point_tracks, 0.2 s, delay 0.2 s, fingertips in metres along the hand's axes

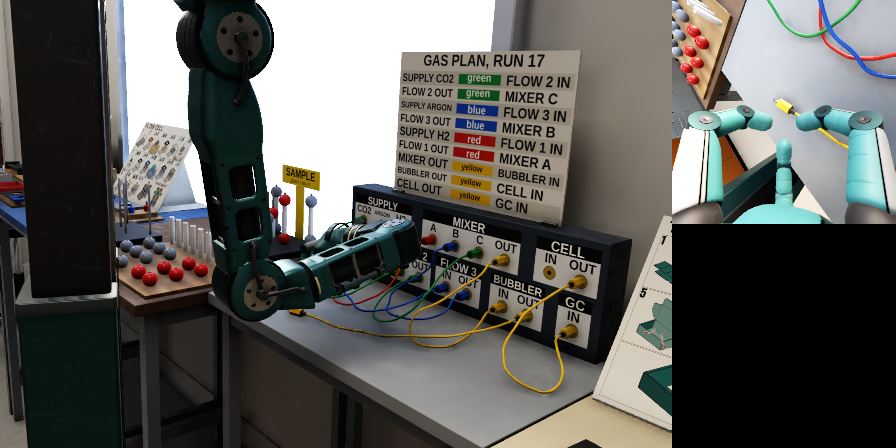R -44 124 1226, -47 64 61, 52 76 -39, 31, tips 0 -23 137, 21 12 136, -20 12 136. Base. Camera 456, 3 -97 -22
0: (342.3, 249.5, 1.154)
1: (305.1, 277.8, 1.236)
2: (318.8, 299.1, 1.217)
3 thumb: (0.000, -0.023, 0.137)
4 index: (0.021, 0.012, 0.136)
5 middle: (-0.020, 0.012, 0.136)
base: (0.000, 0.000, 0.000)

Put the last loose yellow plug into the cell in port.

0: (340.9, 251.4, 1.156)
1: (303.5, 279.2, 1.239)
2: (317.0, 300.5, 1.219)
5 middle: (-0.020, 0.011, 0.136)
